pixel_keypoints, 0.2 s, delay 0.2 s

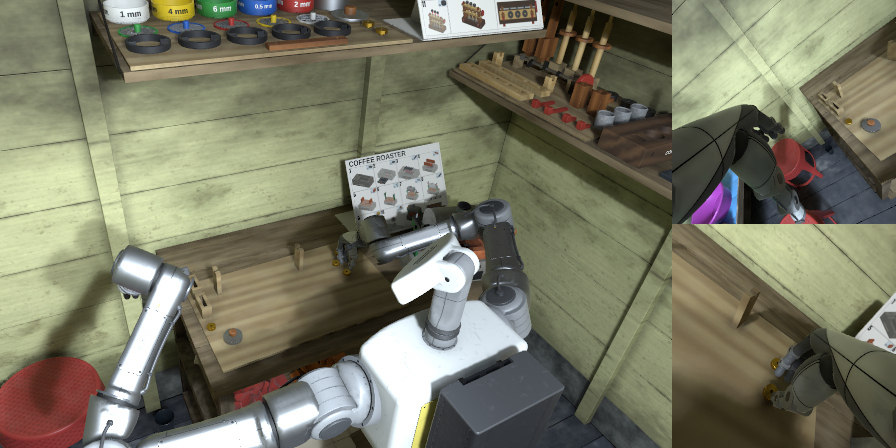R 37 128 1802, -7 81 58, -48 -53 70, 22, tips 15 31 135, 26 70 136, 7 69 135, -11 43 71. L -423 190 1211, -7 82 58, 49 53 -69, 104, tips 9 10 133, 25 -112 135, 7 -113 135, -11 -113 131. Base. Camera 1202, 7 -81 -58

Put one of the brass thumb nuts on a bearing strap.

R514513501514561501508551501t500500500i500500500r500500500 L303564500318652500304600500 B500500500
